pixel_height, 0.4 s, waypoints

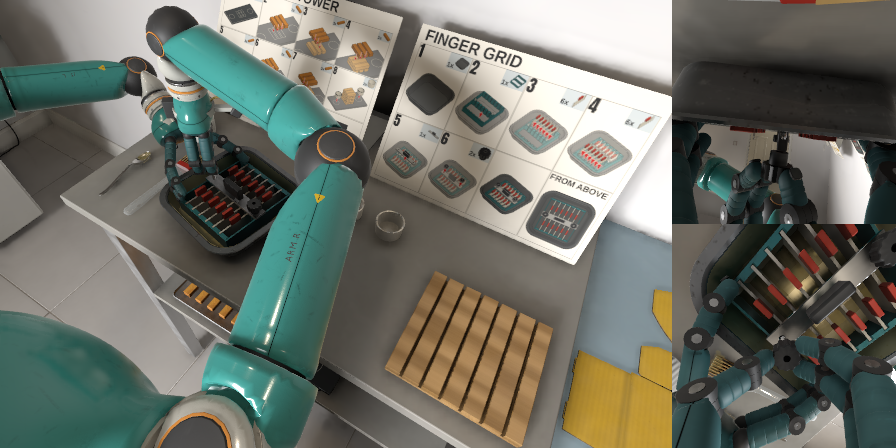R -217 508 549, -1 100 0, 11 1 -99, 15, tips 0 -16 145, 12 17 146, -12 15 146. L -219 545 554, 63 48 -61, 67 6 74, 126, tips 0 74 145, 12 -73 147, -12 -73 146. Camera 594, 3 78 63, 100 -4 0

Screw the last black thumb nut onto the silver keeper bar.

R209162076500500500486t500515493i500487495m500487495 L211174044501500500499t500500501i500499500m500500500
